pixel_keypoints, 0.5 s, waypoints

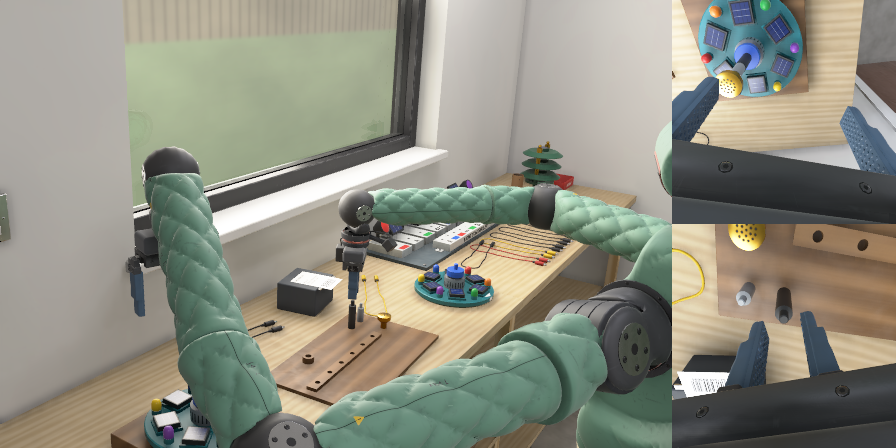R 42 161 1736, -4 95 32, -13 31 -94, 30. L -261 122 1173, -4 95 31, -81 16 -57, 110. Base. Camera 804, 4 -95 -31

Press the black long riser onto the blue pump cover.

R519546506517609506515621506 L337507500301624500376598500 B500500500
